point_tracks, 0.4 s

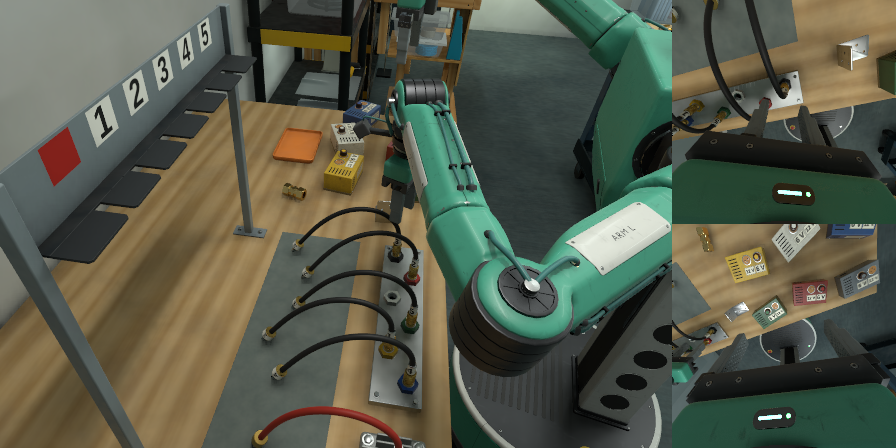R 156 -378 977, -4 76 64, 35 -59 72, 110. L 123 -28 835, -3 77 64, 54 -52 66, 42. Camera 1450, 4 -76 -64
0: (415.7, -13.5, 0.900)
1: (399.8, 57.5, 0.930)
2: (414.0, 38.7, 1.024)
10: (410.6, 151.1, 0.759)
11: (408.8, 199.7, 0.856)
12: (393.8, 216.5, 0.815)

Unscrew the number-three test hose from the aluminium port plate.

0: (416.4, -14.4, 0.906)
1: (400.7, 56.3, 0.937)
2: (414.9, 37.5, 1.031)
10: (410.0, 154.7, 0.763)
11: (408.3, 202.7, 0.860)
12: (393.1, 219.4, 0.819)
